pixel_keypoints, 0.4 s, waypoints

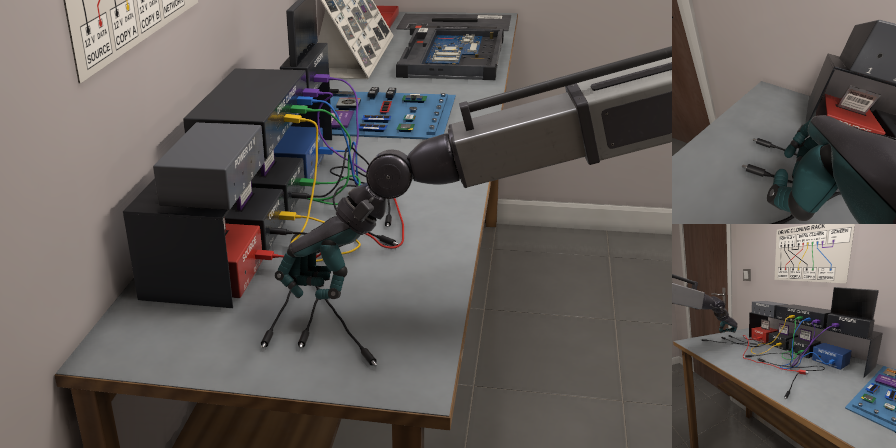R -40 117 1367, -5 100 7, -95 -7 29, 5, tips 17 31 104, 18 65 105, 6 36 87, -8 32 79, -18 32 70. Base. Camera 777, -4 -89 -46

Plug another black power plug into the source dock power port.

R475525491485643490466643489t501499500i500500500m500500500r500501500l500500500 B500500500
